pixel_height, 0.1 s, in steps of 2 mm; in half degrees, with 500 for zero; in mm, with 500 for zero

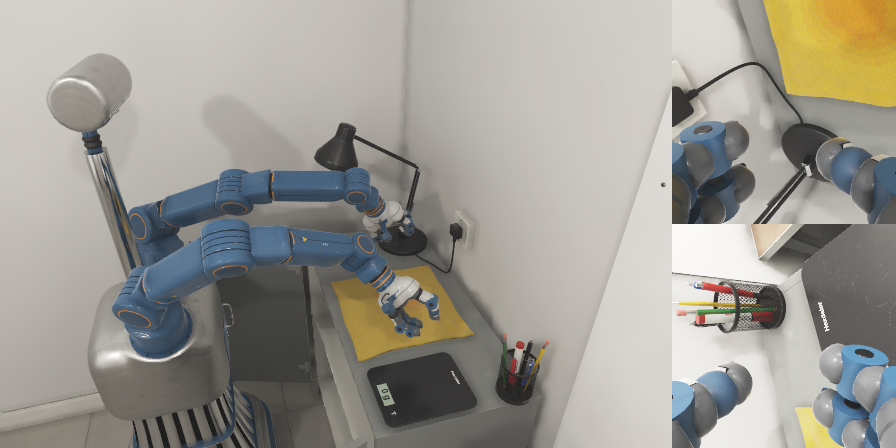R 170 792 837, 68 65 -33, -65 75 13, 35, tips 0 -29 116, 15 28 118, -15 28 117. L 137 743 1133, 49 82 30, -85 52 -1, 35, tips 0 30 116, 15 -28 117, -15 -28 117. Camera 1760, -2 53 85, 100 4 0

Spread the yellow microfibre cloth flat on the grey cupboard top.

R421318484499500501501t500500500i500500500m501500500 L395230508500500500501t500500500i500500500m500500500
